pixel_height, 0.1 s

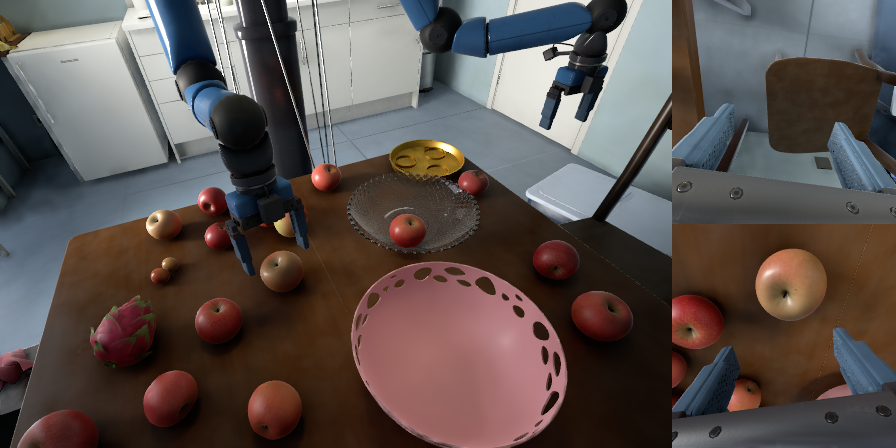R -129 428 427, 10 97 -21, 81 5 59, 94. L 531 407 822, 0 100 0, 96 0 29, 94. Base. Camera 544, -4 65 76, 100 6 0

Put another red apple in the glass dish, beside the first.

R246266114504496499500 B500500500
